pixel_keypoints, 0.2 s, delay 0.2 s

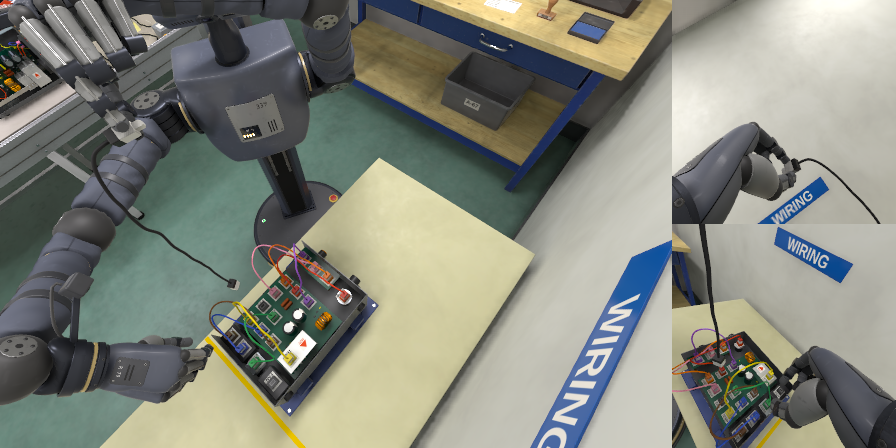R -237 207 522, 16 18 97, 96 21 -19, 12, tips 15 28 124, 16 66 125, 6 44 74, -10 41 66, -21 39 60. L -184 -90 265, 50 85 17, -24 -5 97, 4, tips 15 -32 124, 16 -58 125, 7 -45 63, -11 -43 55, -22 -42 51. Base. Camera 862, -8 -43 -90

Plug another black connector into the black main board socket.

R315683523359656517374663517t500500500i500500500m500500500r500500500l500500500 L194144500291348492281338509t502488497i502511496m500500500r500500500l500500500 B500500500
